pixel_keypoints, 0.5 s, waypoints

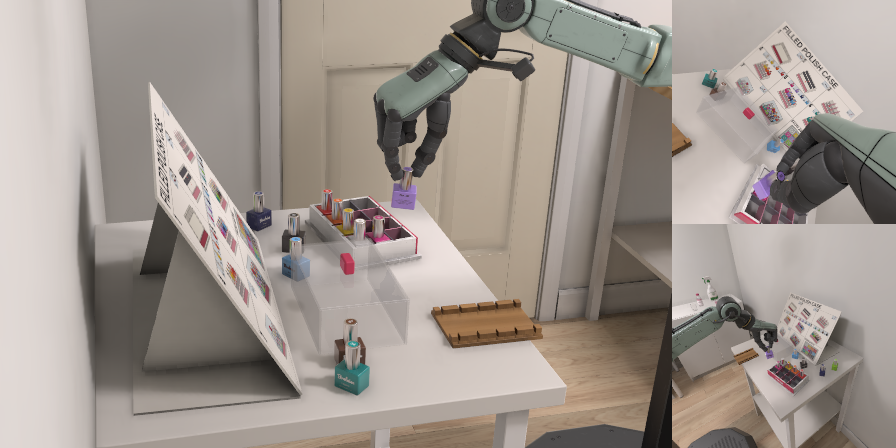R 100 -81 1314, -9 86 51, -93 12 -35, 5, tips 19 39 149, 22 70 150, 8 54 76, -13 51 67. Base. Camera 632, 2 -91 -42

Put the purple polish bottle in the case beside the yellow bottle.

R557297511557408513544407519t502509497i501492497m500499501r500499501 B500500500
